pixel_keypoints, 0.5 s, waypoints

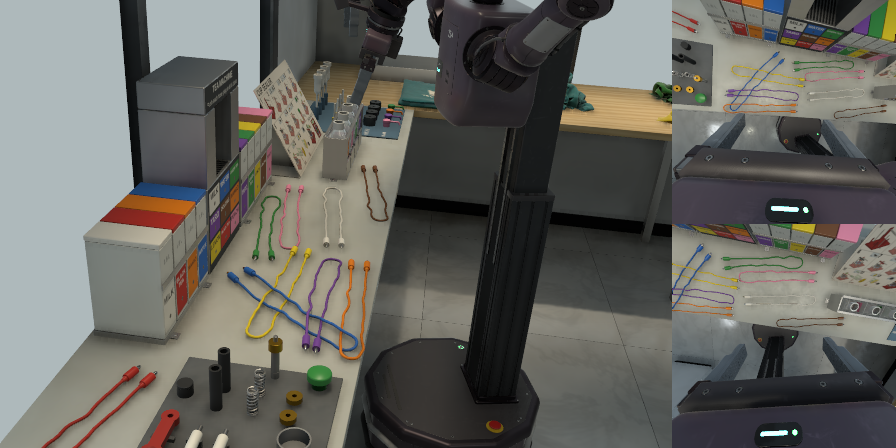R 36 -491 1788, -5 90 44, -10 -44 89, 110. L 48 -271 1391, -30 75 58, 15 -57 81, 110. Base. Camera 1620, 5 -90 -44

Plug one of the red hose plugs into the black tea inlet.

R516137500 L538289491521337495497381500
